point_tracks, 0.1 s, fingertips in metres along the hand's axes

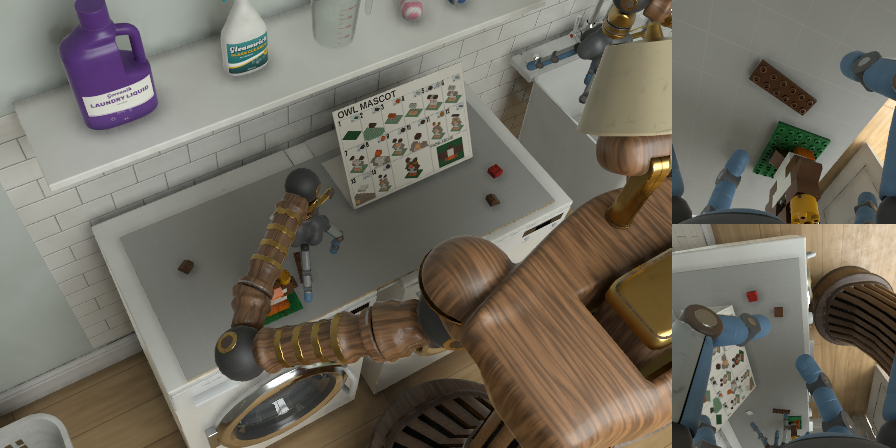R 617 -334 1751, -5 56 83, -37 76 -54, 44, tips 0 -32 179, 143 0 160, 0 32 179, -145 0 158. L -88 72 1852, -4 56 82, 99 -8 11, 134, tips 0 81 179, 146 0 157, 0 -73 179, -146 0 157. Base. Camera 1674, 5 -56 -83
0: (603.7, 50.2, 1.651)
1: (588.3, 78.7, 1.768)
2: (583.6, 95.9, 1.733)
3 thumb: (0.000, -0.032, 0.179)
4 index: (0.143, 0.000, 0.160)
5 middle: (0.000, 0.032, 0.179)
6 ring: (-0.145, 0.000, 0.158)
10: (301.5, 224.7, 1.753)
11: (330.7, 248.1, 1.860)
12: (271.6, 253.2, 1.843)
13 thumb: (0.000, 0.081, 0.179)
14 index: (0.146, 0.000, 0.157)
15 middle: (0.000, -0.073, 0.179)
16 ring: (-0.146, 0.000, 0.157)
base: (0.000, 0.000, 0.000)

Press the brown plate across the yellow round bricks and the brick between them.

0: (603.7, 50.1, 1.651)
1: (588.3, 78.7, 1.768)
2: (583.6, 95.8, 1.733)
4 index: (0.147, 0.000, 0.157)
6 ring: (-0.147, 0.000, 0.158)
10: (301.9, 232.8, 1.783)
11: (326.6, 252.9, 1.894)
12: (276.0, 262.2, 1.871)
13 thumb: (0.000, 0.073, 0.179)
15 middle: (0.000, -0.061, 0.179)
